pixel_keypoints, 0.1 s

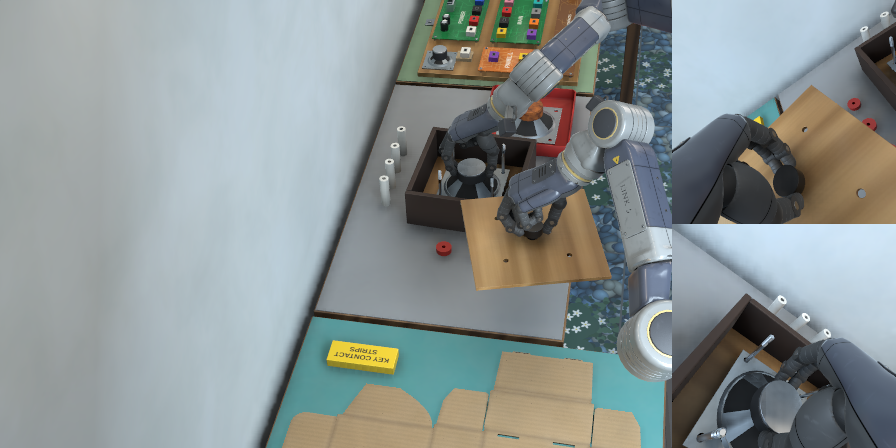R 247 -102 1886, 11 74 67, -94 -14 31, 47, tips 15 14 124, 24 76 125, 6 76 125, -10 42 56, -22 42 51. L 303 3 1581, 10 73 68, 98 4 -19, 24, tips 15 -27 124, 23 -66 125, 7 -66 125, -11 -43 56, -22 -42 51. Base. Camera 1288, -10 -73 -67

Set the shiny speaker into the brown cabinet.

R631343504646424505619420502t501521497i499489498m500488497r500500500l500500500 L697412500704501501685500499t502478493i499512497m500510496r500500500l500500500 B500500500
